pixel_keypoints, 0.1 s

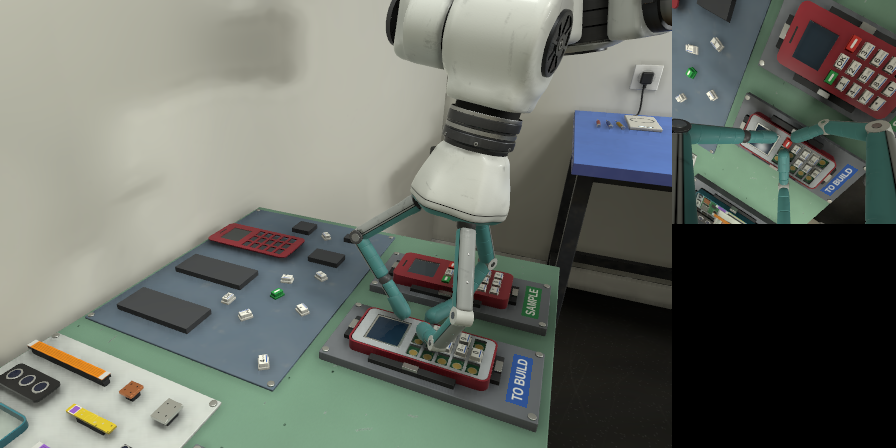R 78 119 454, -20 91 37, 88 33 -35, 20, tips 0 -16 168, 14 8 167, -14 8 167. Base. Camera 1105, -1 -90 -43

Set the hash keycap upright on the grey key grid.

R609511498555657500596685497t500500500i500500500m500500500 B500500500
